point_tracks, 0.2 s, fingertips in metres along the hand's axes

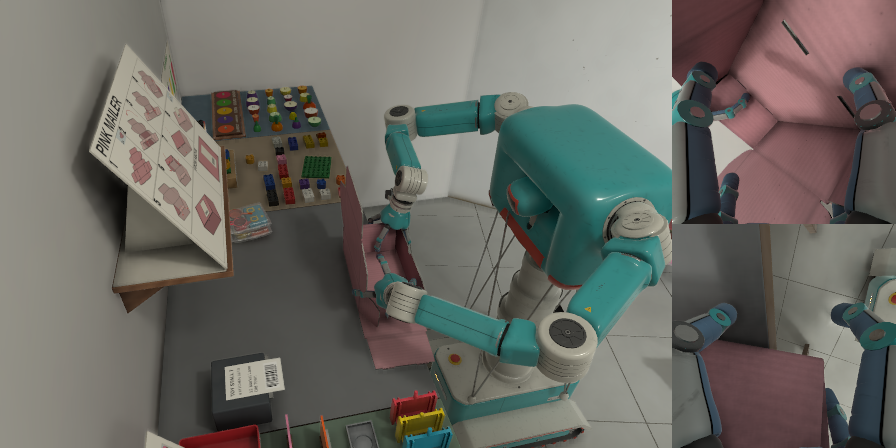R 139 52 1386, -26 77 58, 80 51 -32, 100, tips 0 -57 123, 56 0 123, 0 57 123, -39 0 123. L 118 153 1183, -11 -2 99, 16 99 3, 126, tips 0 67 124, 73 0 123, 0 -73 123, -72 0 123. Base. Camera 1721, 0 -77 -64
0: (398.0, 207.9, 1.317)
1: (366.5, 230.4, 1.405)
2: (401.5, 252.4, 1.367)
3 thumb: (0.000, -0.057, 0.123)
4 index: (0.056, 0.000, 0.123)
5 middle: (0.000, 0.057, 0.123)
6 ring: (-0.039, 0.000, 0.123)
10: (394.8, 293.8, 1.064)
11: (388.1, 315.3, 1.186)
12: (378.7, 256.3, 1.181)
13 thumb: (0.000, 0.067, 0.124)
14 index: (0.073, 0.000, 0.123)
15 middle: (0.000, -0.073, 0.123)
16 ring: (-0.072, 0.000, 0.123)
base: (0.000, 0.000, 0.000)

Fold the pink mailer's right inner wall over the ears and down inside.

0: (396.5, 211.1, 1.324)
1: (365.2, 233.1, 1.412)
2: (399.8, 255.3, 1.374)
3 thumb: (0.000, -0.056, 0.123)
6 ring: (-0.029, 0.000, 0.122)
10: (395.2, 300.7, 1.073)
11: (388.5, 320.9, 1.195)
12: (379.6, 262.3, 1.189)
13 thumb: (0.000, 0.099, 0.105)
14 index: (0.072, 0.000, 0.123)
16 ring: (-0.066, 0.000, 0.126)
